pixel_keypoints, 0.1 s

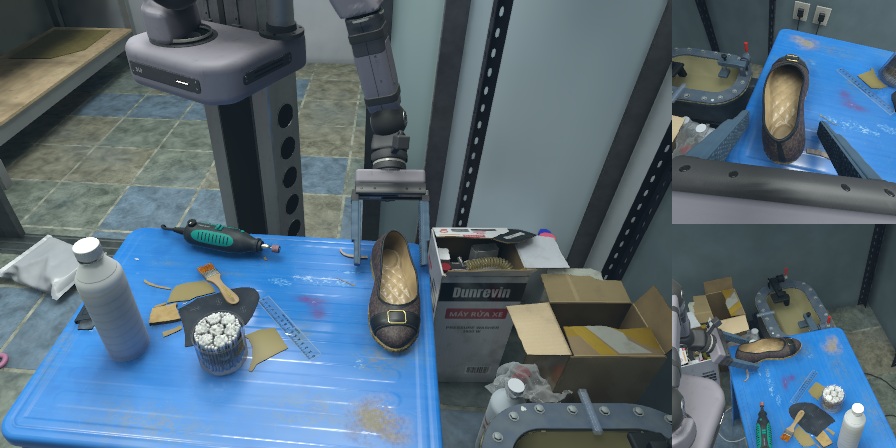R 99 64 879, -1 97 -23, -100 -1 1, 109. Camera 620, -1 -78 -62

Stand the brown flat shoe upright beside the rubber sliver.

R552450492594544492513543492
